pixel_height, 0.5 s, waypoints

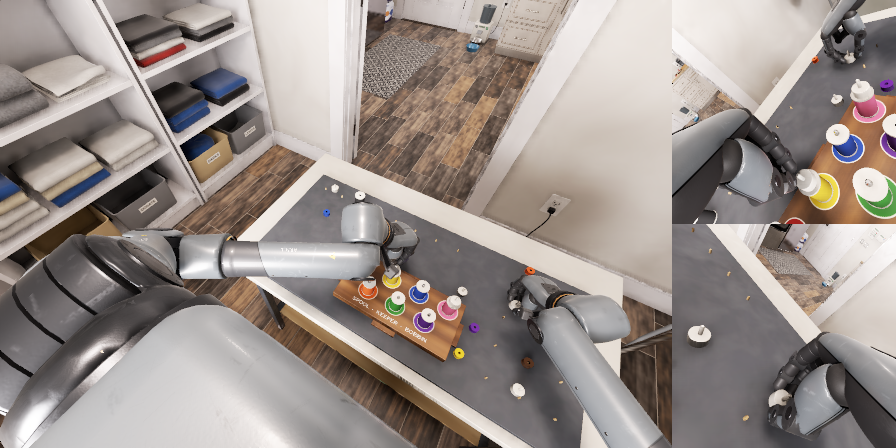R 445 680 271, 0 100 -1, 22 1 98, 16, tips 17 30 124, 25 62 124, 6 63 125, -13 42 57. L 145 598 349, 0 100 0, -85 0 -53, 0, tips 16 -39 123, 24 -55 125, 6 -49 124, -13 -41 61. Camera 723, 0 80 61, 100 0 0

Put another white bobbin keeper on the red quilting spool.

R495287110500499500485t502512497i500497500m500494498r500501500 L390234105500499499538t500521500i502480500m500475500r500501505
